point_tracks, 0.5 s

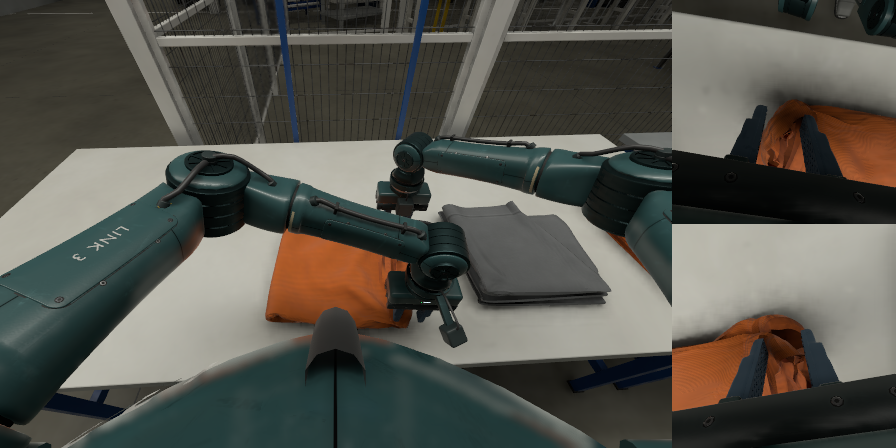R 147 1 652, -1 66 75, 100 3 -1, 35. L 140 174 500, 0 67 74, -100 -3 2, 35. Base. Head 0 48. Camera 1340, 0 -67 -74
0: (403.3, 186.8, 0.562)
1: (382.4, 223.2, 0.652)
2: (404.6, 223.9, 0.651)
10: (423.9, 282.7, 0.411)
11: (393.3, 313.2, 0.501)
12: (422.3, 314.2, 0.499)
base: (0.000, 0.000, 0.000)
head: (-0.002, 0.839)

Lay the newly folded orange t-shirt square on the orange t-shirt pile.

0: (411.2, 171.0, 0.528)
1: (386.9, 211.7, 0.619)
2: (414.1, 212.1, 0.617)
10: (435.1, 265.3, 0.382)
11: (399.1, 301.0, 0.472)
12: (434.8, 302.0, 0.470)
head: (-0.003, 0.839)
